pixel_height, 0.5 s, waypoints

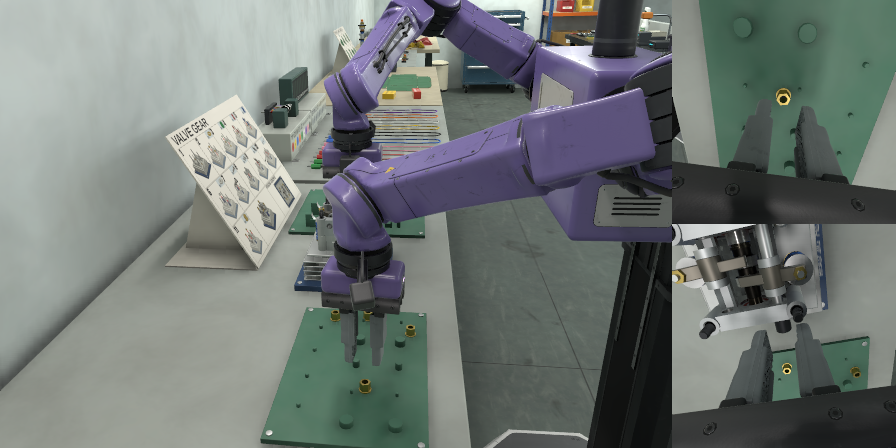R 20 364 894, 0 100 0, 99 0 -14, 24. L 24 432 599, 0 100 0, -97 0 24, 24. Base. Camera 496, -1 39 92, 100 3 0

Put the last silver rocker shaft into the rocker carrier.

R359179171500500500502 L363349064500500500500 B500500500
